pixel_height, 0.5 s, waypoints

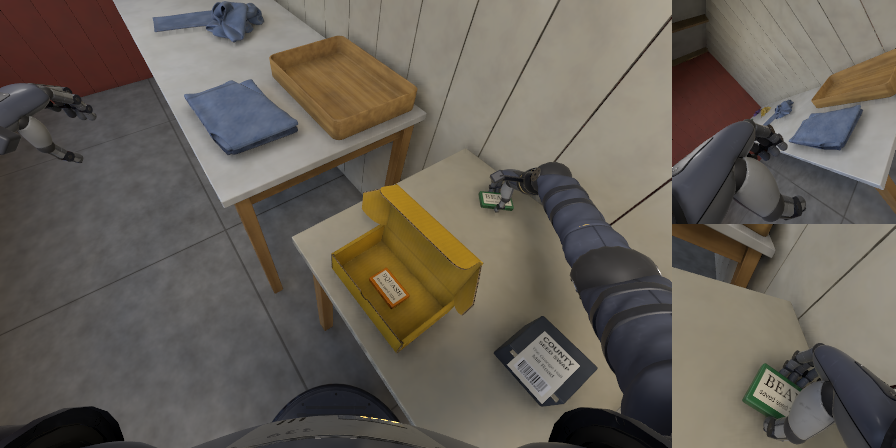R 471 670 561, 0 100 0, 13 0 99, 53, tips 15 12 125, 21 80 126, 4 80 126, -12 80 122, -28 81 109. L -438 326 415, 4 91 42, -8 42 -90, 63, tips 15 -8 125, 21 -86 125, 4 -86 126, -12 -86 121, -28 -88 109. Base. Head 0 55. Camera 685, 0 82 57, 100 0 0

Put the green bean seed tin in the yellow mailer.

R495198015500500500482t504542488i499476494m500487496r500491499l500495500 L079134360500500500501t500500500i500500500r500500500l500500500
